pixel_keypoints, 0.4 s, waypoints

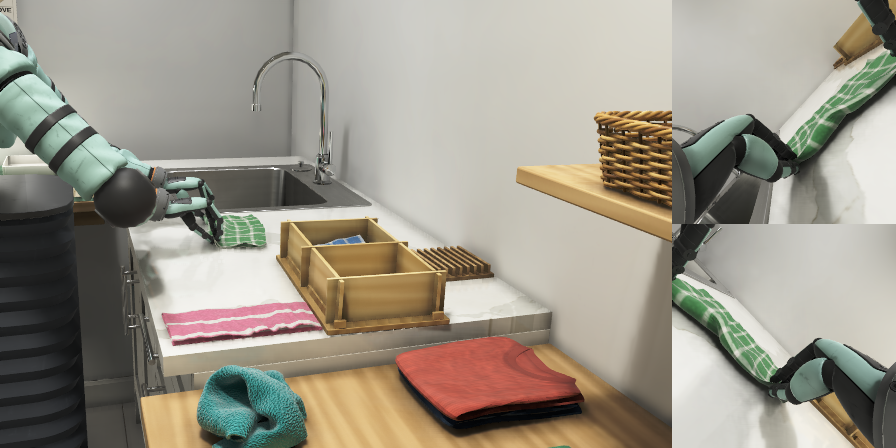R -243 23 1455, 49 79 37, 83 -56 7, 0, tips 12 29 105, 18 41 105, 4 41 106. L -287 -25 1623, 49 80 35, -84 54 -6, 0, tips 11 -29 105, 16 -41 105, 4 -41 105. Base. Camera 443, 3 -96 -27

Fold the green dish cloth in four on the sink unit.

R345444500374521500385510500t501499499i500511502m500510500 L341416499367487499376477500t502501499i502489502m499490500 B500500500
